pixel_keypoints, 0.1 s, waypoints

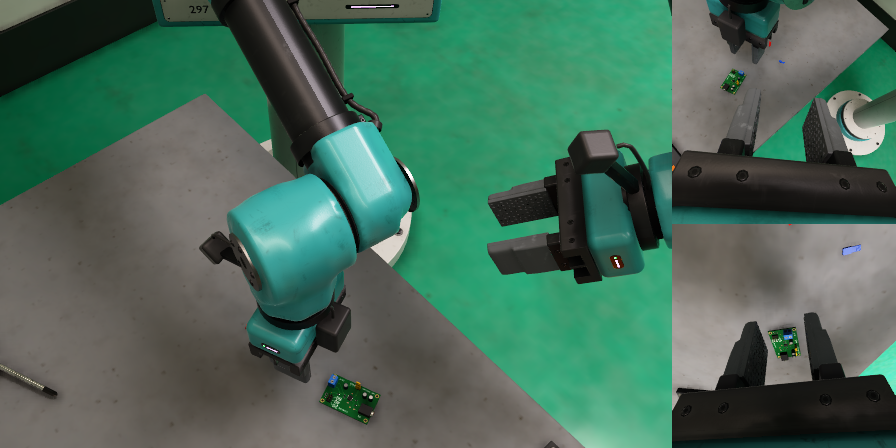R -33 125 686, 3 59 80, 45 -73 52, 37. L 151 7 596, -86 19 48, 14 -80 58, 42. Camera 685, 0 -59 -81

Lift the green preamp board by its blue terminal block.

R469623530467731534484685519 L816470499669469500669554500
